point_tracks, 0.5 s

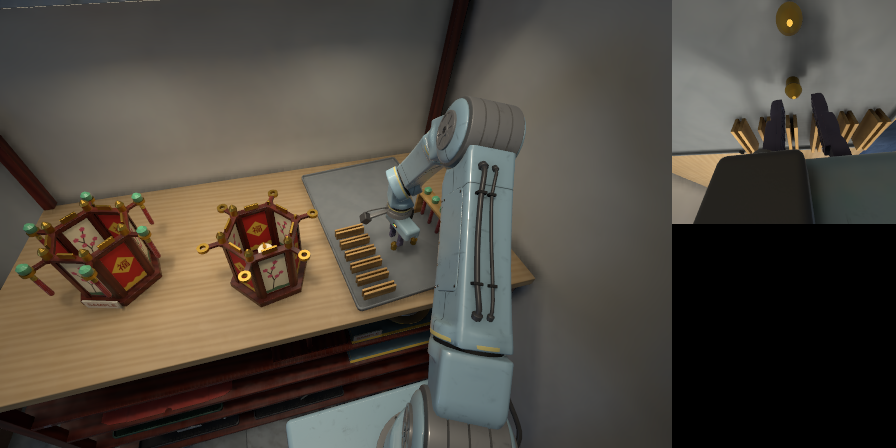R 166 29 930, 0 69 72, 42 65 -63, 28. Base. Camera 747, 0 -69 -72
0: (398.8, 202.4, 0.843)
1: (388.3, 227.7, 0.945)
2: (397.2, 238.9, 0.915)
base: (0.000, 0.000, 0.000)

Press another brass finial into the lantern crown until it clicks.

0: (397.8, 207.2, 0.854)
1: (387.7, 231.8, 0.955)
2: (396.4, 242.9, 0.925)
